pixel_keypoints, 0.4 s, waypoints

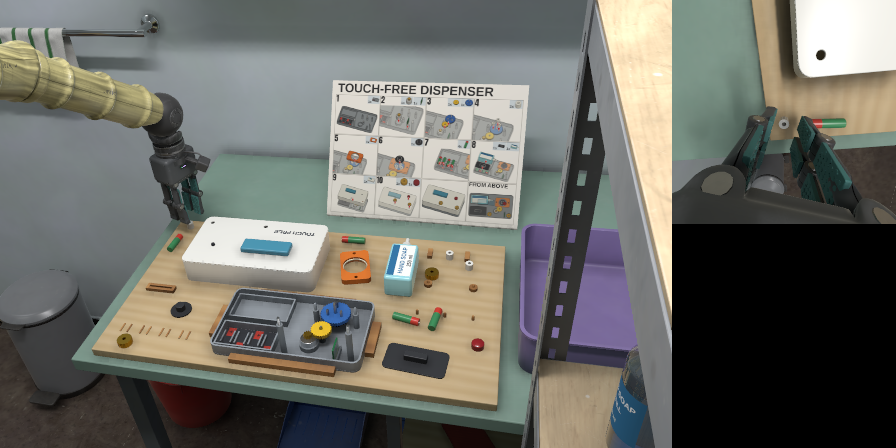R -330 -33 1433, 8 80 59, -57 53 -63, 30. Base. Camera 866, -8 -80 -59

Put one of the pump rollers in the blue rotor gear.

R340422511 B500500500
